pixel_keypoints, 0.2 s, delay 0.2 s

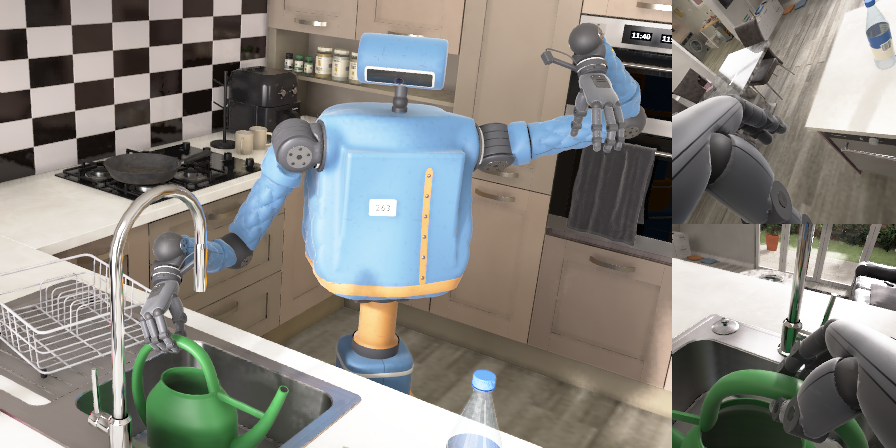R -325 247 1652, 37 93 1, -47 19 -86, 2, tips 16 39 121, 25 63 124, 6 52 123, -13 53 119. L 538 -184 1719, -7 94 34, -22 -34 91, 96, tips 17 13 122, 29 -106 123, 6 -107 125, -18 -107 121. Camera 935, 7 -94 -34

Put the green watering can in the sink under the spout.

R323603509347681507342685511t505528487i498476488m500494498r500496498 L759287500736361500763381500
